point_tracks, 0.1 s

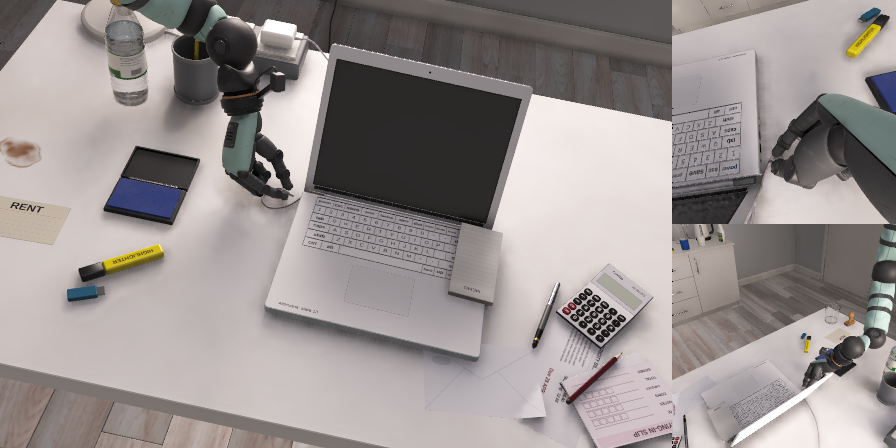R -86 -56 1213, 60 58 56, -55 80 -25, 0, tips 15 38 124, 21 54 126, 5 44 67, -12 41 60, -27 39 54. Base. Camera 1628, 11 -66 -74
0: (230.5, 139.7, 1.146)
1: (284.7, 182.9, 1.215)
2: (277.6, 192.8, 1.211)
3: (0.015, 0.038, 0.124)
4: (0.021, 0.054, 0.126)
5: (0.005, 0.044, 0.067)
6: (-0.012, 0.041, 0.060)
7: (-0.027, 0.039, 0.054)
base: (0.000, 0.000, 0.000)

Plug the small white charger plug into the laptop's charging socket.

0: (231.8, 143.3, 1.147)
1: (286.7, 185.3, 1.216)
2: (279.6, 195.3, 1.212)
3: (0.016, 0.042, 0.123)
4: (0.021, 0.048, 0.124)
7: (-0.028, 0.039, 0.055)
base: (0.000, 0.000, 0.001)
